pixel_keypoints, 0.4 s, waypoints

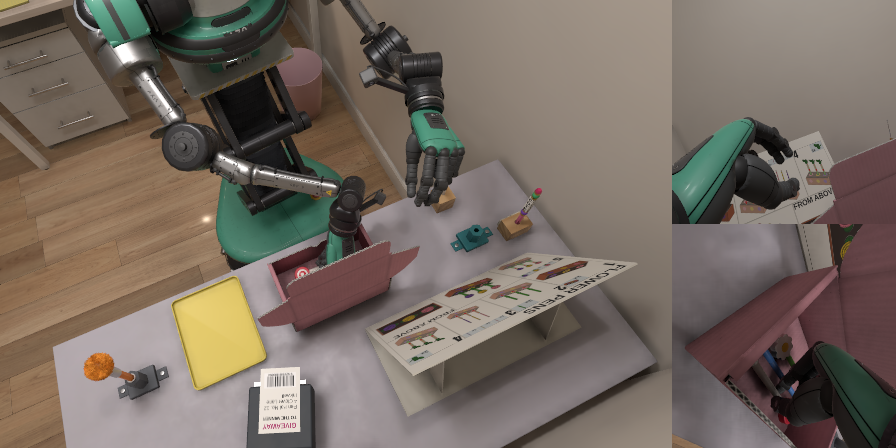R -29 100 998, -58 35 73, 40 91 -12, 0, tips 15 34 125, 17 53 126, 6 44 65, -10 42 57, -21 41 52. L 136 -50 726, -14 93 34, -31 -37 87, 26, tips 15 -26 125, 24 -68 125, 6 -67 125, -10 -40 66, -21 -39 60. Camera 950, -4 -47 -88

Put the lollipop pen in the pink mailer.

R518540501484555502489571501t500496500i499502500m500500500r500500500l500500500 L596345500575449497586459503t500499500i500500500m500501500r499500500l500500500
